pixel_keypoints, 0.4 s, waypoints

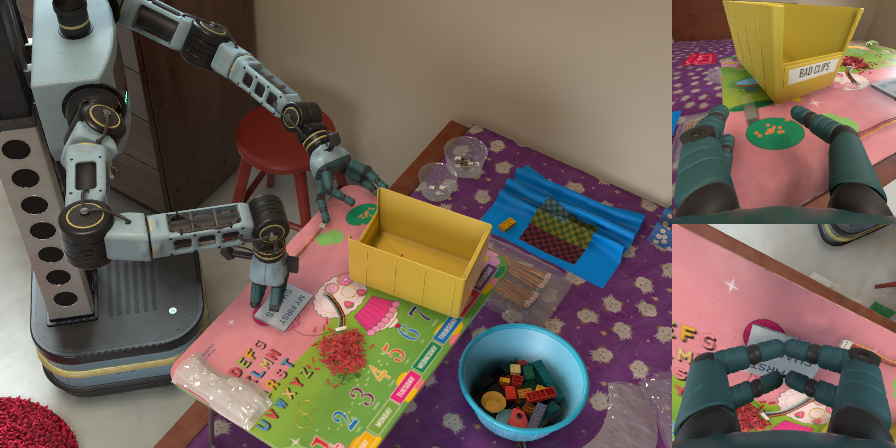R -123 138 1892, -2 66 75, 18 -73 65, 0, tips 19 -7 108, 19 7 108, -19 9 109, -19 -9 109. L 37 -47 2053, 50 82 -28, -84 38 -38, 64, tips 19 14 131, 19 -66 131, -19 -66 131, -19 67 131. Camera 2259, 0 -67 -75

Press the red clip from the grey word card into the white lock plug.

R433547499434614498437599500t500501500i500499499m500498498r500502498 L488398501499480502535454502t500500501i500500500m500500500r500500500
